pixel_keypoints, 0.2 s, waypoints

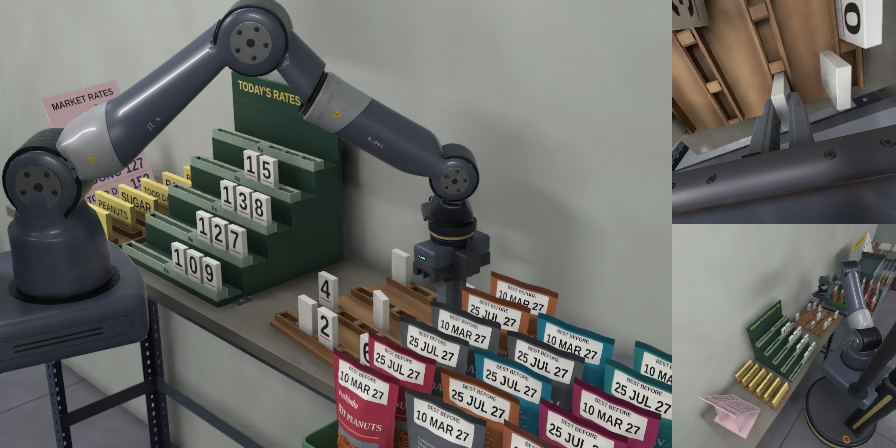R 173 134 1532, 3 93 37, 82 -23 53, 11. Base. Camera 762, -2 -93 -37

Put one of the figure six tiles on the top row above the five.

R614508496609621498619615495 B500501500
